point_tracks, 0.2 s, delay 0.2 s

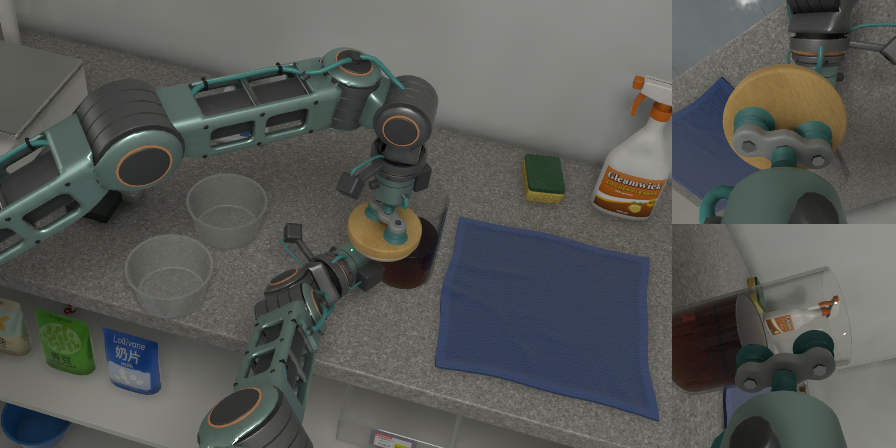R 79 18 1294, 71 -46 54, 8 -70 -71, 0. L 67 1 1164, -8 70 71, -49 -65 58, 0. Camera 1981, 8 -70 -71
0: (330.4, 274.1, 1.229)
1: (386.9, 239.5, 1.301)
2: (388.7, 230.2, 1.287)
10: (397.1, 156.2, 1.079)
11: (381.1, 218.8, 1.170)
12: (388.9, 228.5, 1.159)

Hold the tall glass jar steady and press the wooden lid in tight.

0: (309.9, 285.4, 1.208)
1: (368.6, 249.6, 1.279)
2: (370.2, 240.3, 1.265)
10: (399.9, 138.0, 1.106)
11: (384.0, 200.8, 1.197)
12: (391.7, 210.1, 1.185)
